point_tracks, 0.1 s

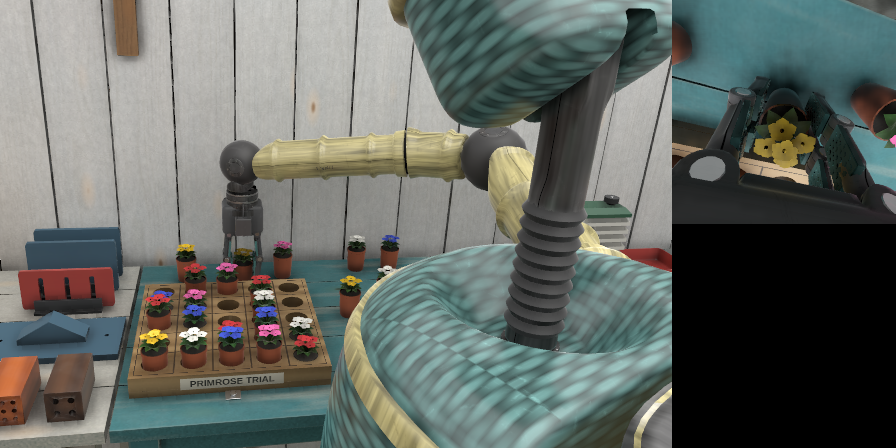R -195 93 1347, -5 93 37, 98 -2 18, 40. Base. Camera 1475, 5 -93 -37
0: (241.4, 213.9, 1.302)
1: (227.3, 267.9, 1.341)
2: (256.4, 266.9, 1.352)
base: (0.000, 0.000, 0.000)

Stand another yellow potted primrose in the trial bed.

0: (241.4, 214.2, 1.302)
1: (224.5, 268.3, 1.340)
2: (259.2, 267.1, 1.353)
